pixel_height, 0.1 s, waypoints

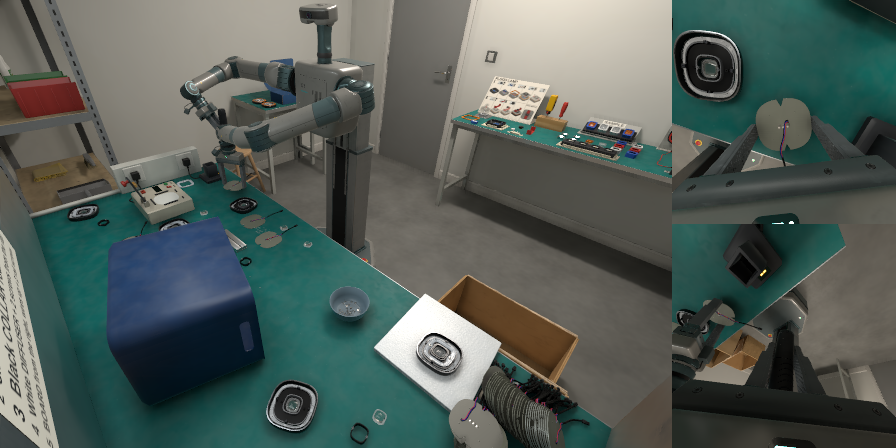R -568 612 1689, 56 83 -5, 9 0 100, 33. L -491 781 1460, 0 100 0, -96 0 29, 99. Base. Camera 825, 1 57 82, 100 -2 0

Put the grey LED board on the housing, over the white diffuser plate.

R225133214500501500491 L233173106500499499497 B500500500
